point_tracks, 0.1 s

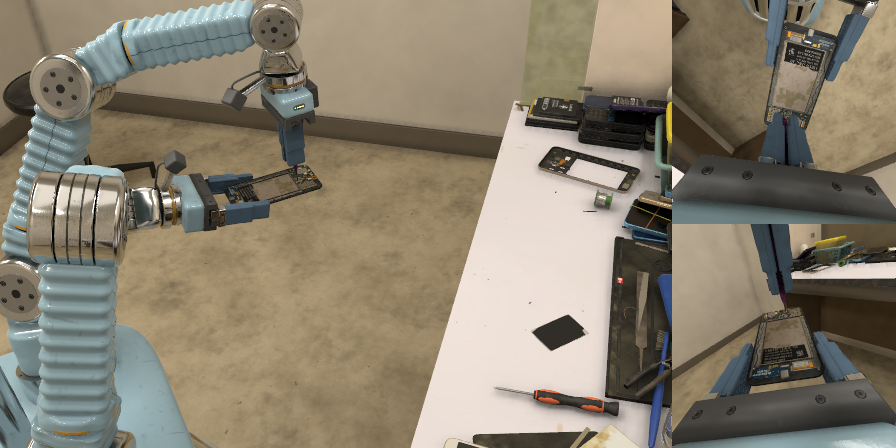R -134 -46 1167, 91 -13 40, 40 55 -73, 75. L -68 -110 1144, 6 78 62, -45 -53 72, 7. Camera 695, -6 -78 -62
0: (178.2, 203.4, 1.119)
1: (242.9, 180.0, 1.202)
2: (261.7, 210.3, 1.133)
10: (284.1, 85.1, 1.070)
11: (288.8, 149.5, 1.154)
12: (295.8, 157.4, 1.134)

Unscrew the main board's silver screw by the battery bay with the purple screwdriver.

0: (178.1, 203.4, 1.119)
1: (243.8, 181.4, 1.198)
2: (260.6, 208.5, 1.136)
10: (284.4, 84.7, 1.071)
11: (293.0, 149.7, 1.153)
12: (292.0, 156.5, 1.138)
